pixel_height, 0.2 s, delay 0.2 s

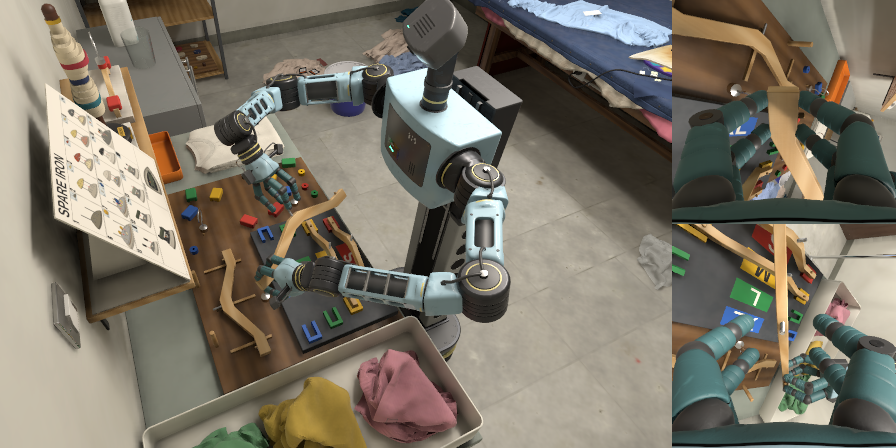R -120 822 805, 52 79 -33, 66 -62 -43, 52, tips 19 -35 131, 19 34 131, -19 34 131, -19 -34 131. L -149 901 623, -66 62 42, -52 -78 34, 21, tips 19 18 130, 19 -19 130, -19 -19 131, -19 18 130. Base. Camera 1091, 1 75 66, 100 -2 0

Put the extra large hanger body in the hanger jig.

R284202265500500500501i500501500m500501500r500500500 L267277190501500501485t500476489i500536480m500536479r500467481 B500500500
